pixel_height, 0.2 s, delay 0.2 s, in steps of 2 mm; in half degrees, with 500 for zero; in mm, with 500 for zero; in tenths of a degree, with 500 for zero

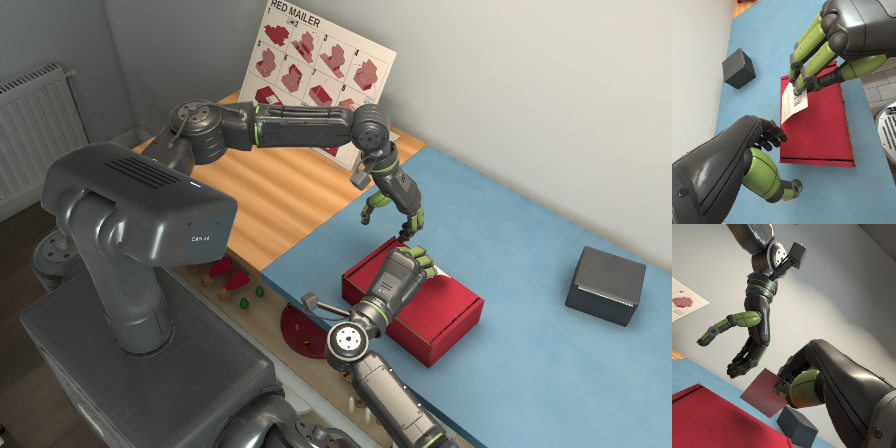R 139 866 750, 53 50 69, 31 -87 39, 0, tips 15 40 124, 20 52 125, 4 50 126, -12 46 121, -28 49 110. L 93 887 856, -29 95 8, -92 -30 27, 61, tips 15 -9 124, 21 -85 125, 4 -85 126, -13 -85 121, -27 -87 109. Base. Camera 1893, 0 72 70, 100 0 0

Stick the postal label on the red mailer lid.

R410274501500502499500t500509497i500494498m501496498r500501500l500500500 L387231502500500500499t500500500i500501500m500501499r500500500 B500500500
